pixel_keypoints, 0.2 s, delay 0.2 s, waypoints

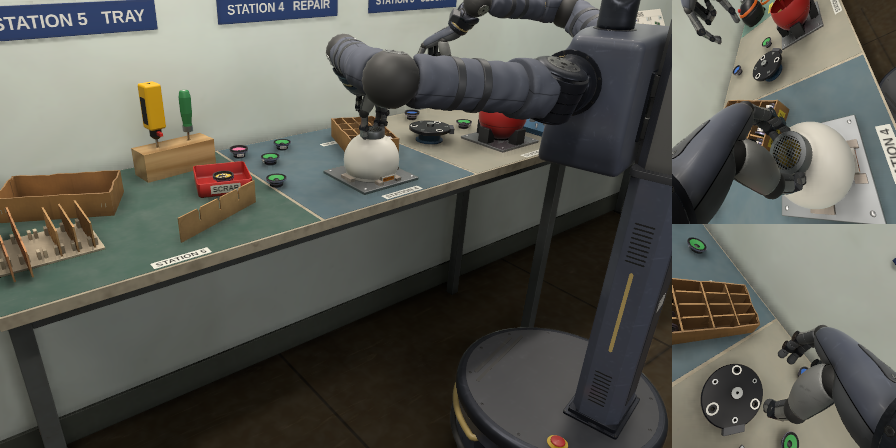R 274 -426 1603, 0 90 44, -84 -24 49, 57, tips 15 10 125, 24 83 126, 6 83 125, -10 40 66, -21 39 60. L 86 -227 1357, 0 90 45, -56 37 -74, 52, tips 19 -13 124, 24 -81 125, 5 -79 125, -10 -43 56, -22 -42 51. Base. Camera 522, 1 -90 -45

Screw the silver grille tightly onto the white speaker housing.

R598209500608278499581273501t500500500i500500500m500500500r500500500l500500500 L536284500528364502542354498t501501500i500498500m499499500r500500500l501500500 B500500500
